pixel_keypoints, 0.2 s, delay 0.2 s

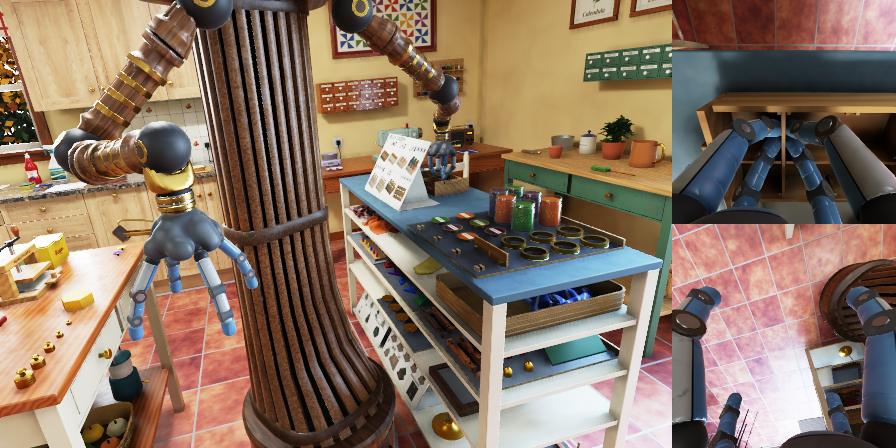R -249 145 720, 8 94 33, 73 -28 62, 195, tips 0 -110 179, 109 0 179, 0 109 179, -109 0 179. L 519 -232 1947, 9 94 33, 86 10 -51, 8, tips 0 14 178, 13 -2 179, 1 -14 178, -13 1 178. Base. Camera 505, -9 -94 -33

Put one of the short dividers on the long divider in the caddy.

R350526500m500500500 L604392500608428498599428502t500505500i505501500m499495500r495499500 B500500500
